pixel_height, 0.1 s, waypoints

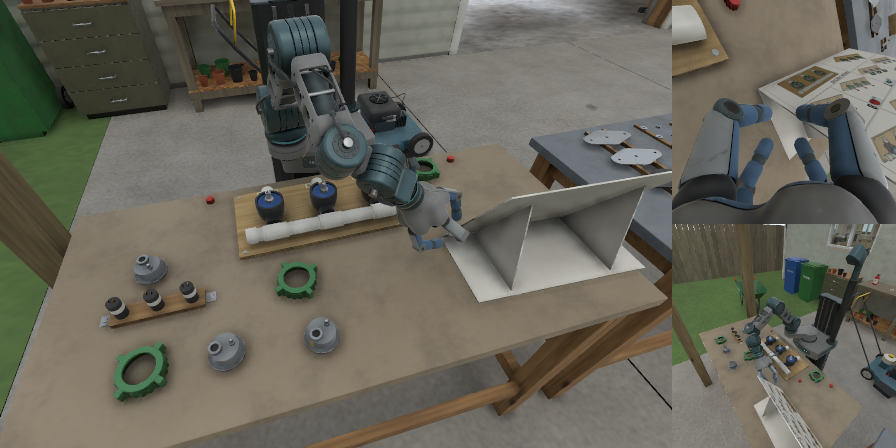R 236 546 513, 63 75 20, 54 -24 -81, 50, tips 0 -34 157, 35 0 158, 0 35 158, -35 0 157. Base. Camera 647, -1 72 70, 100 1 0

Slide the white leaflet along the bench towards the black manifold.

R454227100500501501499i501500500m500500500r500500500 B501500500
